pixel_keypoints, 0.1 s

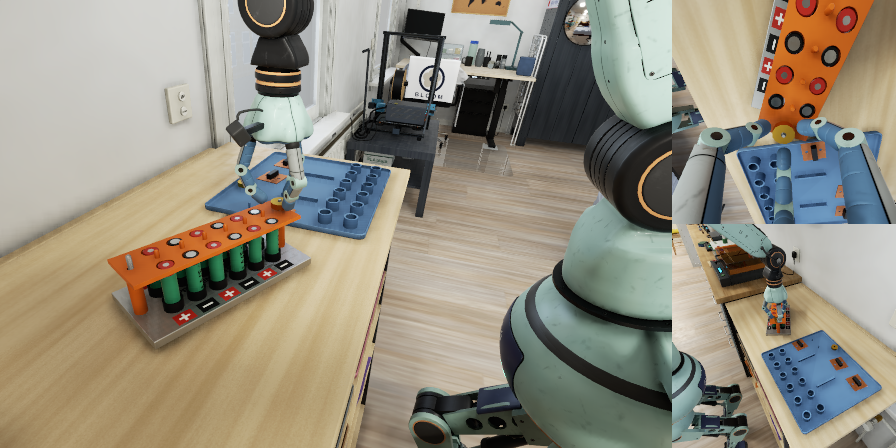R -86 -45 574, -6 87 49, -58 -43 69, 35, tips 0 -26 146, 22 13 146, -22 13 147. Base. Camera 353, 6 -87 -49

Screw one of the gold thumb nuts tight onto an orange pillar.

R442336500458462516429449486t500500500i500500500m500500500
